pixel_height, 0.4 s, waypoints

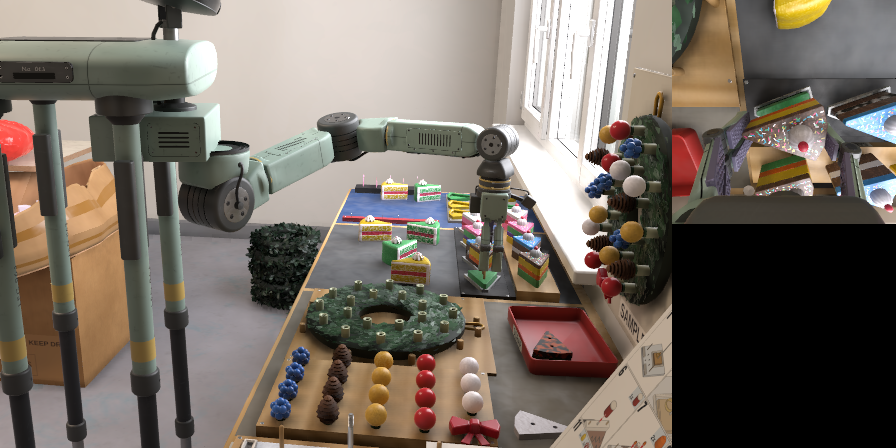R 327 484 1384, -1 100 0, 14 0 99, 83. Base. Camera 553, 0 29 96, 100 -1 0

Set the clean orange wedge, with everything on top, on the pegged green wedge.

R487263055500500500494
